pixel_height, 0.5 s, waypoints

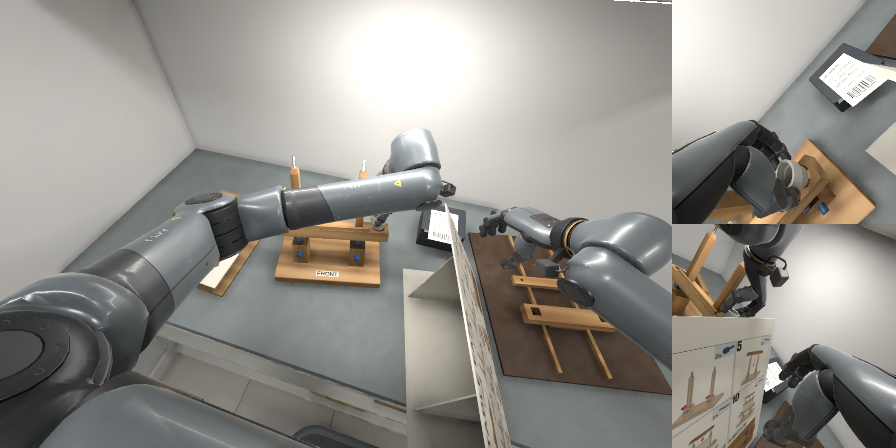R 330 469 349, -5 99 16, -21 -17 96, 56, tips 17 10 123, 27 82 124, 6 83 124, -16 83 121. L 105 504 469, -31 92 -22, -14 -27 -95, 33, tips 17 -21 123, 26 -71 124, 6 -69 124, -14 -43 56. Base. Head 17 49. Camera 684, 0 75 66, 100 0 0

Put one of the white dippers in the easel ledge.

R497245215500500500499t500500500i500500500m500501500r500500500 L378217169500500499485t501491499i500505499m500504499r500501501 B500500500 E500500
